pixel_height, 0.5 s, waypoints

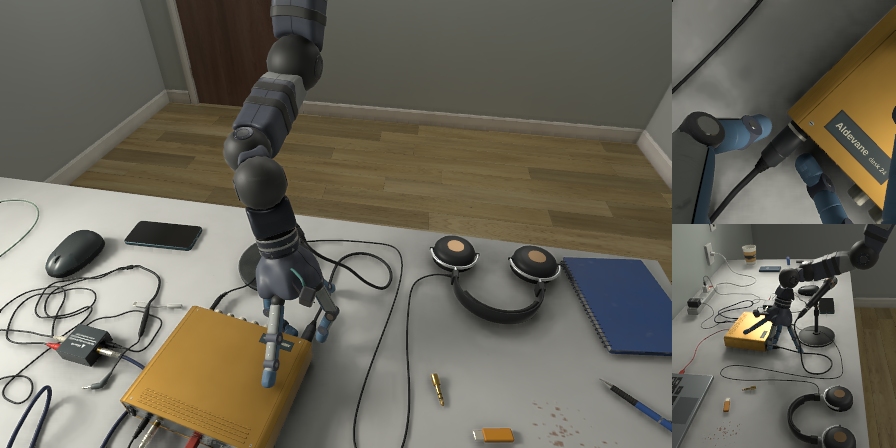R -47 540 363, 22 93 -31, -91 31 29, 34, tips 0 -25 147, 112 0 131, 0 25 147, -110 0 133. Base. Camera 570, 0 65 76, 100 0 0

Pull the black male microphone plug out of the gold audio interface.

R305333029500504500497t500502500i502500498m500498500r496500496
